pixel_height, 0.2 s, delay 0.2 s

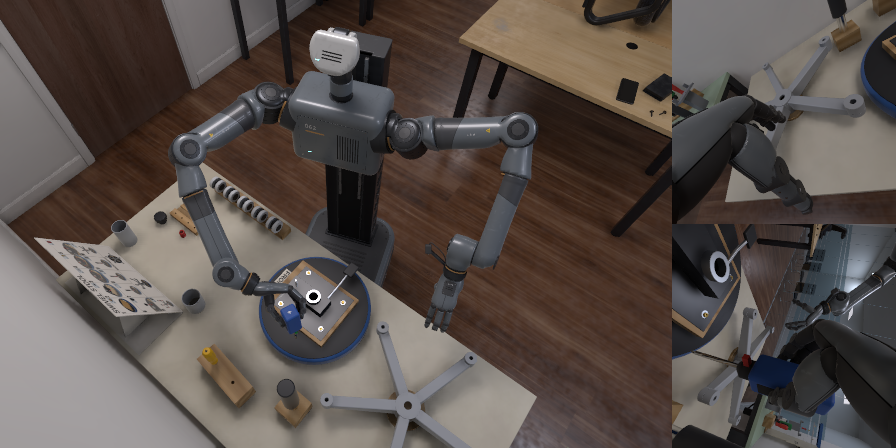R -138 1240 477, 41 53 -74, 87 -1 48, 35, tips 15 20 123, 26 71 124, 6 72 124, -15 72 121. L 289 1315 536, 0 100 1, 33 -1 94, 96, tips 17 13 122, 29 -106 123, 6 -107 125, -18 -107 121. Base. Camera 1516, -1 84 54, 100 1 0

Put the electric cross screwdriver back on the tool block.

R273327278500536500485t508551475i498471489m500484495r500494499 L435307201 B500500500
